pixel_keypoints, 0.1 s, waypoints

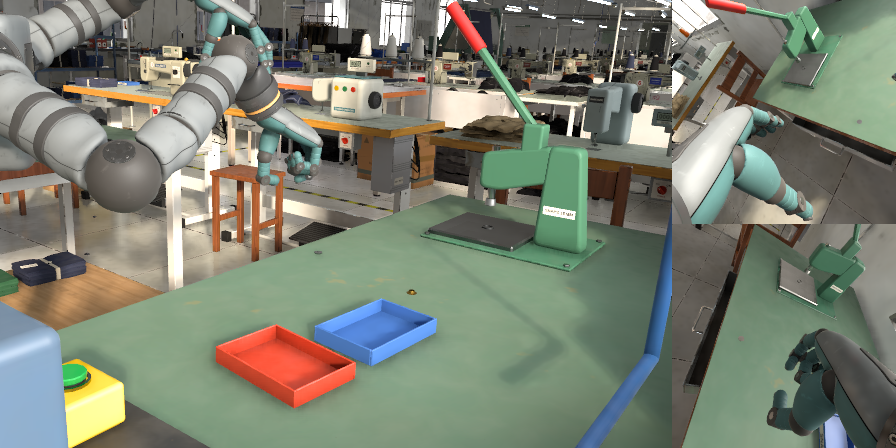R -76 -58 1029, -8 94 32, 82 -11 56, 16, tips 17 25 106, 17 68 108, 6 44 74, -10 41 66, -22 39 59. L -181 -278 1180, -4 96 28, -94 5 -34, 96, tips 15 12 123, 21 -106 124, 4 -106 125, -13 -107 122, -28 -104 102. Camera 380, 4 -96 -27

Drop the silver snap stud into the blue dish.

R469364564454472561475469561t500501500i500501500m500500500r500500500l500500500 L399161500
